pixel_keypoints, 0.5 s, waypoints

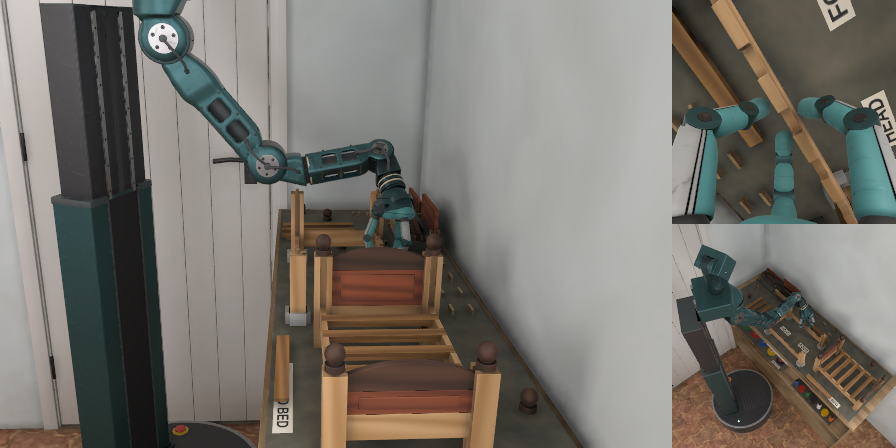R 121 78 1423, -9 99 7, -55 -11 82, 33, tips 0 -25 152, 21 12 152, -21 12 152. Base. Camera 580, 2 -95 -30

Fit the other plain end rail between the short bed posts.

R564439512569518512551515513t500500500i500501500m500500500 B500500500
